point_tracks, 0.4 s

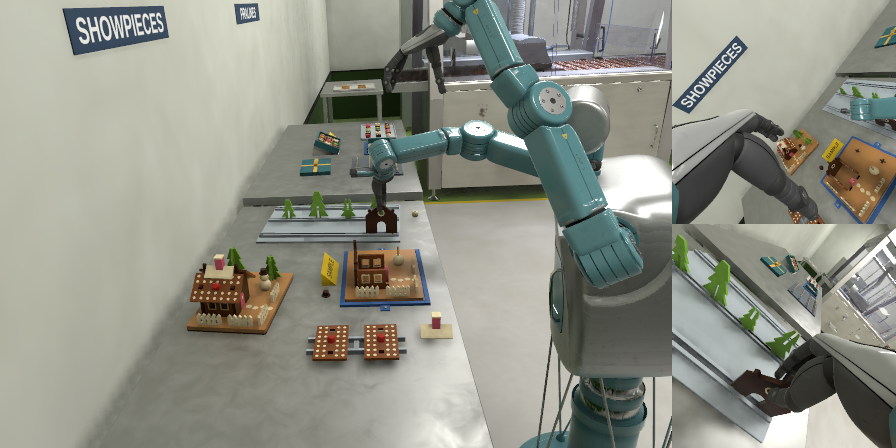R 140 -57 1657, 6 92 39, 11 -40 91, 16, tips 15 31 124, 21 62 125, 4 62 125. L 180 -309 1181, 0 91 41, 95 13 -29, 96, tips 15 12 123, 21 -106 124, 4 -106 125. Base. Camera 711, -6 -92 -39
0: (378.0, 168.5, 1.610)
1: (378.9, 207.0, 1.640)
2: (379.3, 202.8, 1.673)
3: (0.015, 0.031, 0.124)
4: (0.021, 0.062, 0.125)
5: (0.004, 0.062, 0.125)
10: (418.3, 29.5, 1.132)
11: (440.8, 87.4, 1.164)
12: (389.7, 84.8, 1.197)
13: (0.015, 0.012, 0.123)
14: (0.021, -0.106, 0.124)
15: (0.004, -0.106, 0.125)
base: (0.000, 0.000, 0.000)

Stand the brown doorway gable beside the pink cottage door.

0: (378.0, 168.5, 1.610)
1: (378.9, 206.0, 1.648)
2: (379.2, 203.7, 1.666)
3: (0.015, 0.038, 0.124)
4: (0.021, 0.053, 0.126)
5: (0.004, 0.054, 0.125)
10: (418.3, 29.5, 1.132)
11: (440.8, 87.5, 1.164)
12: (389.7, 84.8, 1.197)
